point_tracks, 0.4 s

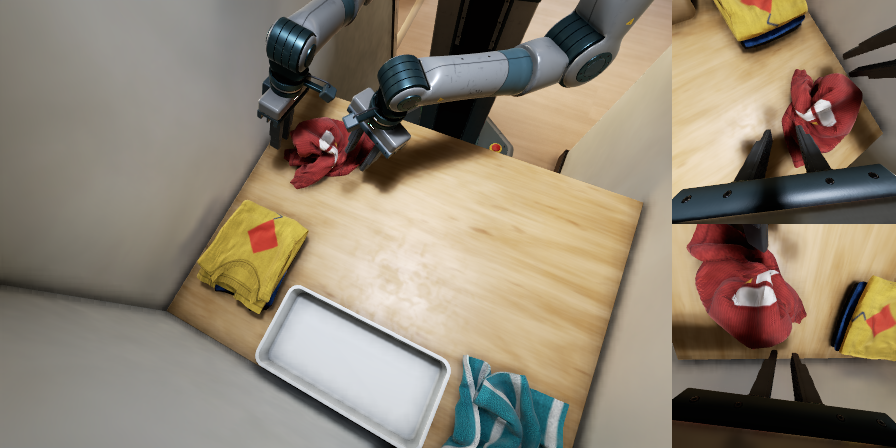R -133 -203 840, -22 40 89, -46 76 -46, 25. L 51 -157 826, -23 29 93, -62 -78 9, 44. Camera 812, -12 -32 -94
0: (283.2, 101.6, 0.733)
1: (283.8, 131.2, 0.850)
2: (273.5, 143.6, 0.830)
10: (374.0, 127.9, 0.714)
11: (348.4, 145.2, 0.829)
12: (365.6, 166.1, 0.823)

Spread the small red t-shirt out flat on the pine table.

0: (283.5, 109.9, 0.751)
1: (286.7, 133.8, 0.872)
2: (275.2, 149.4, 0.851)
10: (368.4, 130.5, 0.730)
11: (346.8, 147.9, 0.847)
12: (363.4, 167.5, 0.839)
